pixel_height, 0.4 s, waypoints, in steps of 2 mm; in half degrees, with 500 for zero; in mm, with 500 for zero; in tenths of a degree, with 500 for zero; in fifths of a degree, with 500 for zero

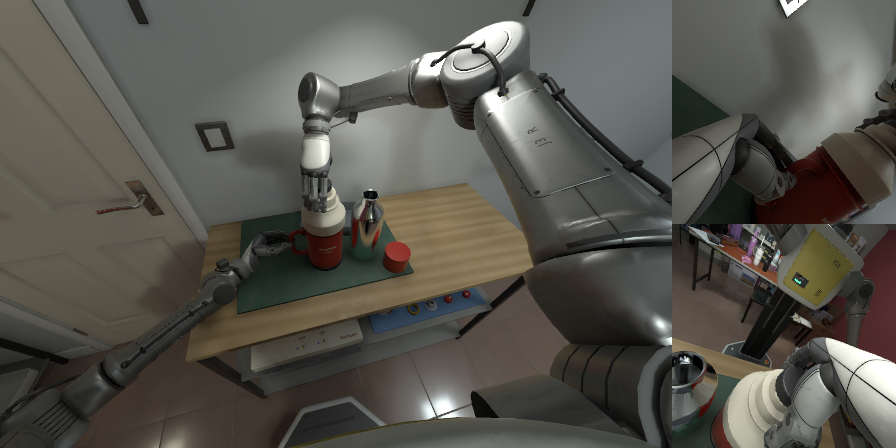R -34 371 468, 1 100 1, -10 1 -100, 83, tips 11 1 134, 25 101 135, 6 101 136, -11 101 132. L -142 534 447, 98 0 20, 20 0 -98, 8, tips 16 -36 134, 23 -60 135, 6 -61 135, -11 -60 131. Base. Head -11 46. Camera 1498, 0 72 70, 100 0 0

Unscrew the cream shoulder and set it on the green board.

R322193564500599502501t500500500i500500500m500500500r500500500 L289239482500499500492t498459479i499521490m500512494r500505498 B500500500 E500500
